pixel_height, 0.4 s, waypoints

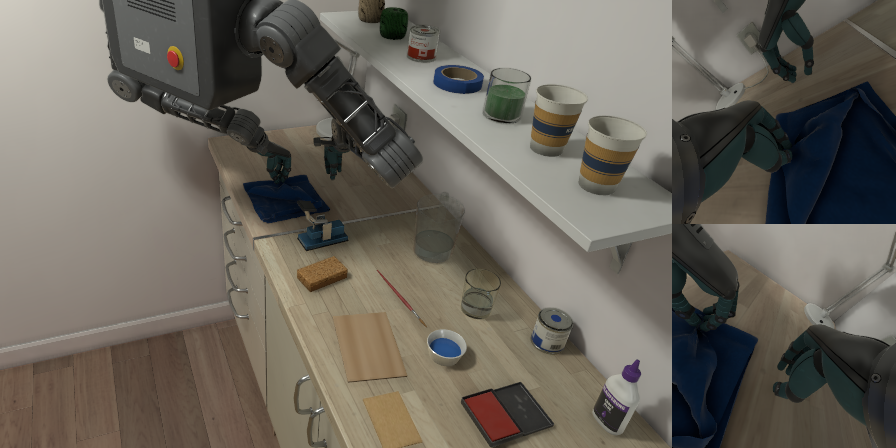R 37 897 1545, 1 100 0, -19 0 98, 20, tips 15 29 124, 21 64 125, 4 65 125, -13 65 121. L -119 923 1534, 0 100 -1, -75 0 -66, 0, tips 16 -42 122, 21 -56 124, 4 -57 124, -13 -54 121. Base. Camera 958, 3 57 82, 100 -6 0

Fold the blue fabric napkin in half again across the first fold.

R330172061500500500501t500500500i500500500m500499500r500500500 L277177042t500496499i500505499m500501500r500501500
